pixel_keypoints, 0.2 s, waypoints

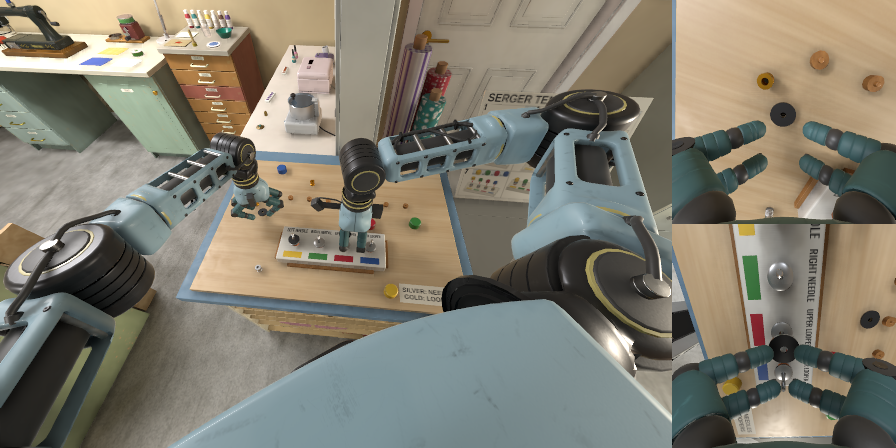R 40 30 545, 0 55 83, 11 -83 55, 17, tips 19 -17 109, 19 17 110, -19 12 107, -19 -11 107. L -216 -30 656, 0 56 83, 97 -21 14, 31, tips 19 24 109, 19 -23 110, -19 -24 109, -19 23 109. Base. Head -27 56. Camera 562, 0 -56 -83

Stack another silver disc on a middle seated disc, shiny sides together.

R519473500515525507516512492t500504498i500493496m500500500r500501500 L413440501434481500419485502t500499501i500500500m500500500r500500500 B500500500
